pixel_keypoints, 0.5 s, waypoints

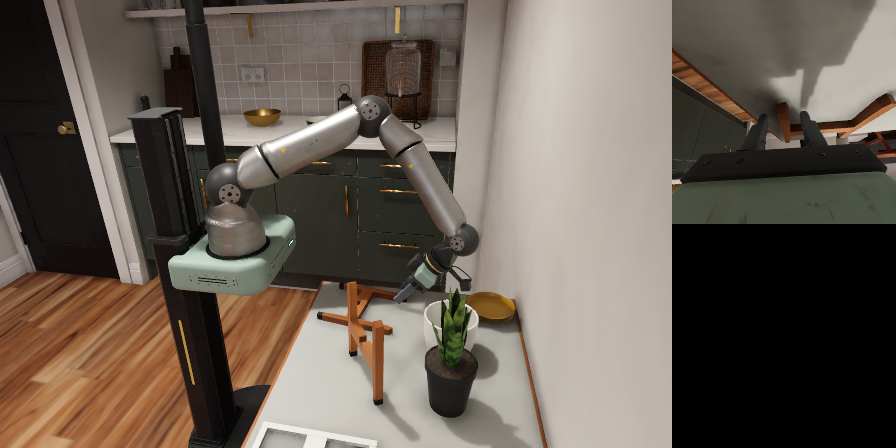R 172 177 1159, -54 63 56, -39 40 -83, 46. Base. Camera 677, -4 -91 -42

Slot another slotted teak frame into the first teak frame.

R592564505566594504559614505
